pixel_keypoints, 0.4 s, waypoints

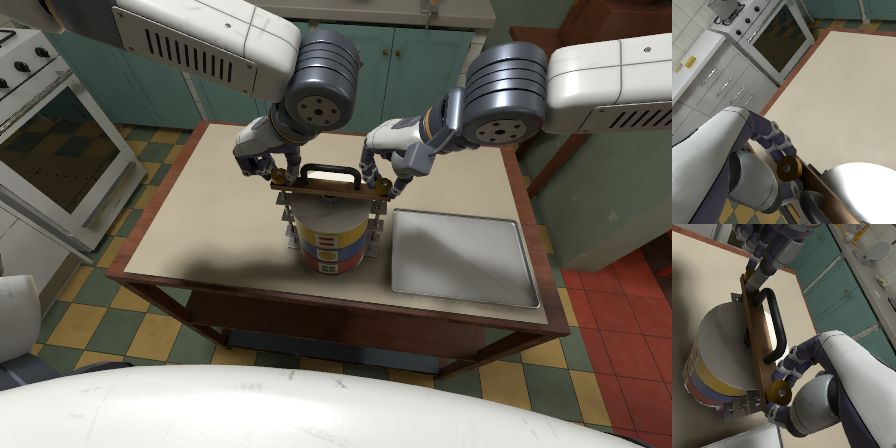R 77 -66 478, 0 56 83, -70 -59 40, 22, tips 15 26 125, 24 62 125, 6 64 125, -10 40 65, -21 39 58. L -97 -84 491, 0 56 83, 88 39 -27, 23, tips 15 -26 125, 24 -64 126, 6 -65 125, -10 -40 66, -21 -40 59. Base. Head 7 56. Camera 601, 0 -56 -83

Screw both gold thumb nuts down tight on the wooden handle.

R558347501552445507540432495t500513497i499495499m500496499r500500496l501501497 L427331500449429504436420496t501490498i499504498m500502499r500500495l501500496 B500500500 E501500
